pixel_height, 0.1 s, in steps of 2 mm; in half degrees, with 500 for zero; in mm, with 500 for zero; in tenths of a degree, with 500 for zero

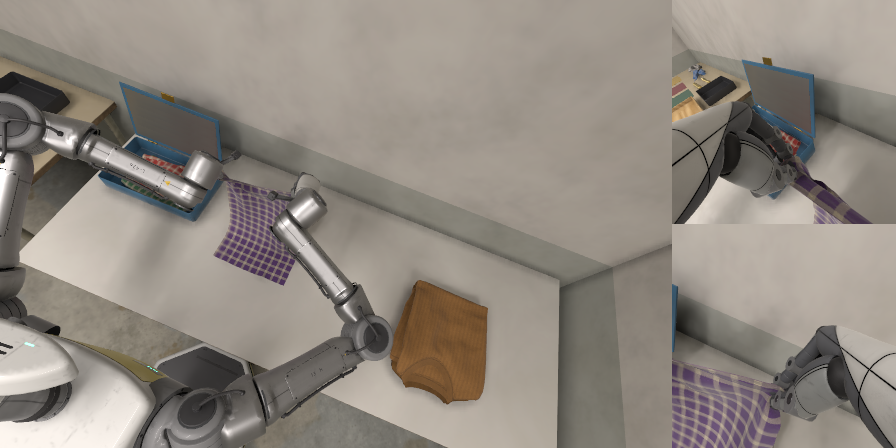R -13 837 540, -27 94 19, 31 -10 95, 0, tips 17 42 135, 26 53 135, 7 55 137, -11 51 132. L -255 856 607, 21 96 17, 69 -2 -73, 0, tips 18 -46 133, 25 -58 135, 7 -53 136, -11 -51 131. Base. Camera 1982, 12 87 47, 99 -14 0

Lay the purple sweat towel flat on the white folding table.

R298194560504503499501t503523490i495487494m498489495 L224173551506501498500t501483493i497509497m499506497 B500500500
